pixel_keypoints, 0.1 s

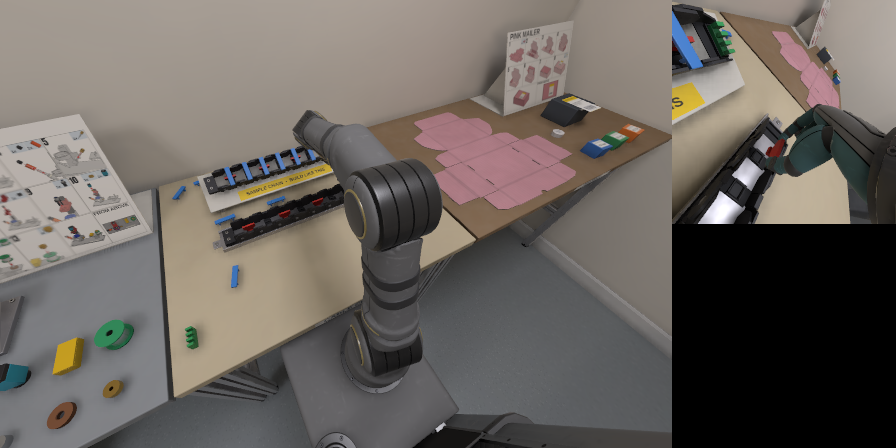R 36 -128 684, 0 62 78, 88 -37 29, 17, tips 12 19 105, 12 58 105, 5 38 53. Base. Head -27 52. Camera 1375, 0 -62 -78

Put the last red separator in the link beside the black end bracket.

R513378500508434504515431497t501513497i502487497m500500500 B500500500
